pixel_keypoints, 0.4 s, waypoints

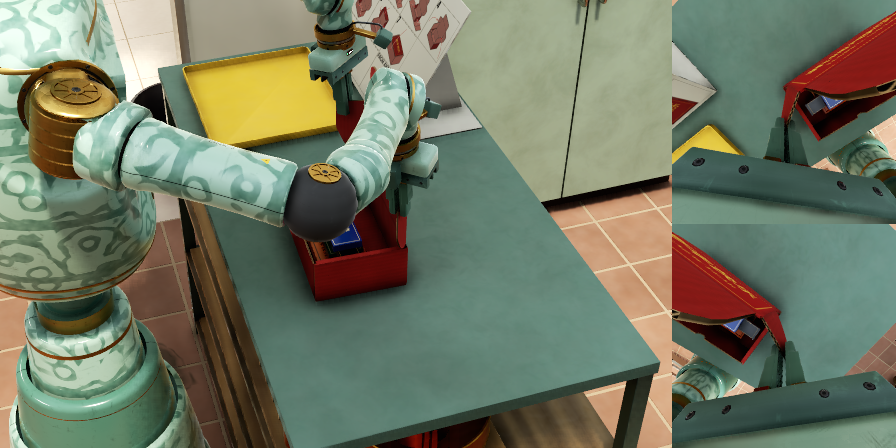R 97 -28 1681, 8 70 71, 90 25 -35, 6. L 15 -204 1907, 12 82 56, -54 53 -66, 3. Base. Camera 1228, -2 -78 -63

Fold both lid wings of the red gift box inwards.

R540376507544457508555472502 L490241489501338490502326494 B500500500
